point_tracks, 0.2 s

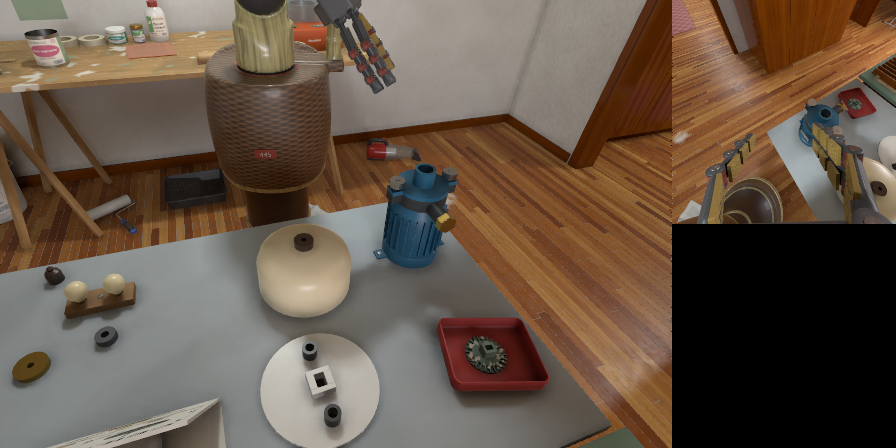R 93 -292 740, 57 70 42, -20 62 -75, 90. Base. Camera 583, 3 -76 -64
0: (348.3, 12.0, 0.689)
1: (386.3, 61.5, 0.781)
2: (380.1, 80.3, 0.698)
base: (0.000, 0.000, 0.000)

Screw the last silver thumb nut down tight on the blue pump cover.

0: (348.0, 12.7, 0.690)
1: (386.0, 61.6, 0.783)
2: (380.1, 80.8, 0.700)
